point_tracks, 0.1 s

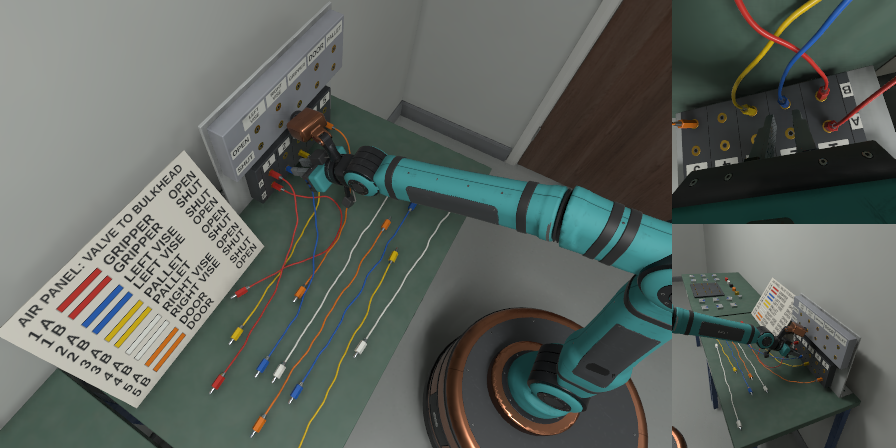R -88 -141 1015, -69 -14 71, -56 72 -41, 23. Camera 897, 2 -49 -87
0: (333.1, 168.1, 0.930)
1: (304.8, 160.3, 1.024)
2: (294.2, 171.9, 1.006)

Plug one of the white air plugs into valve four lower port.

0: (338.7, 171.0, 0.914)
1: (314.1, 161.5, 1.014)
2: (301.9, 172.1, 0.997)
